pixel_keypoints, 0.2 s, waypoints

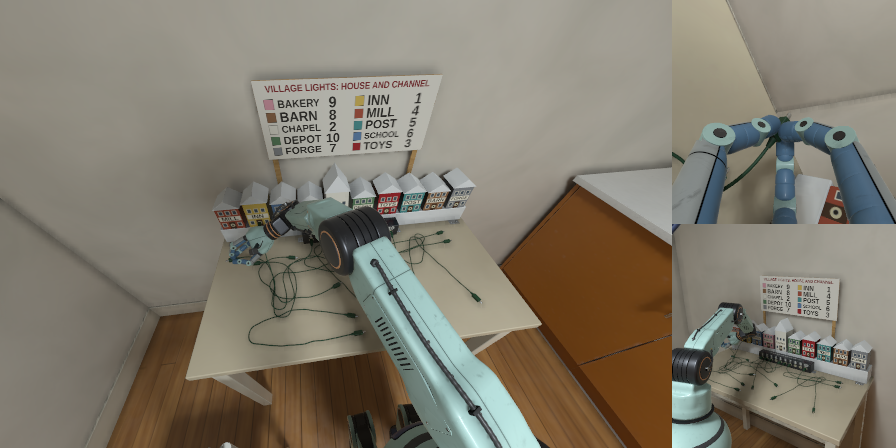R -336 110 741, -82 55 16, -52 -83 17, 3, tips 0 -12 146, 3 2 141, -11 8 146. Base. Camera 1503, 0 -70 -71

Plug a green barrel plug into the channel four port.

R437517479406542478405536477t500508496i500500499m508490495
